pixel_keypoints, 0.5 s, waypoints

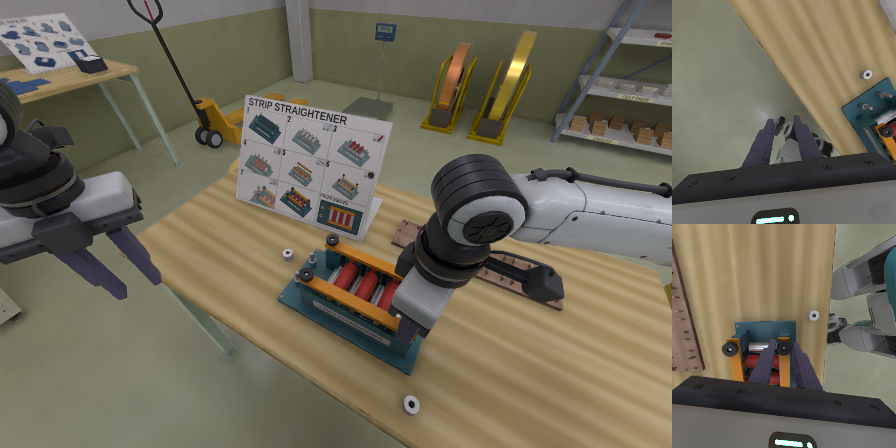R 118 159 405, 0 70 72, -63 56 -54, 30. L -302 88 390, 0 70 71, 85 -38 37, 35. Base. Camera 517, 0 -70 -72

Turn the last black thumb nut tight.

R593590500579635494568664507 L245503500 B500500500
